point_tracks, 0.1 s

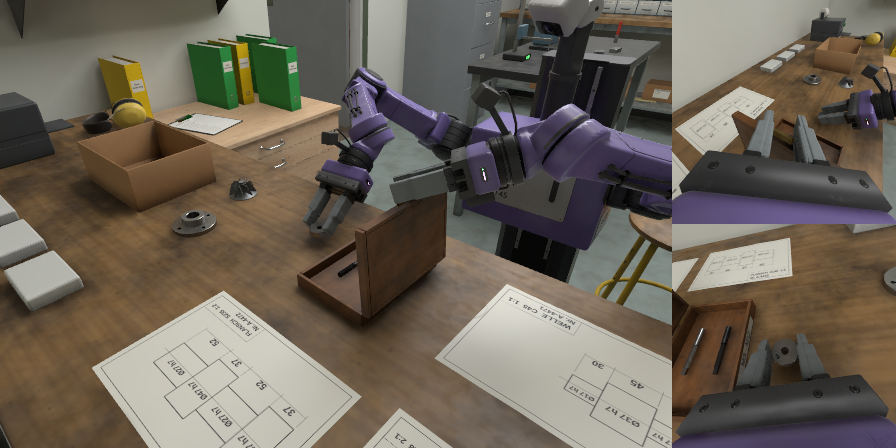R -30 -2 802, -48 84 -24, -80 -30 53, 37. L 92 -50 596, -91 23 34, 25 -32 91, 30. Camera 461, -2 -85 -53
0: (349.2, 170.1, 0.831)
1: (330.8, 226.8, 0.787)
2: (307.3, 217.7, 0.817)
10: (490.7, 162.8, 0.556)
11: (403.3, 182.6, 0.619)
12: (399.3, 191.5, 0.573)

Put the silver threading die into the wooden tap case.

0: (361.0, 165.0, 0.784)
1: (334.2, 222.0, 0.749)
2: (325.0, 218.6, 0.759)
10: (490.4, 163.7, 0.556)
11: (403.2, 183.6, 0.619)
12: (399.2, 192.1, 0.575)
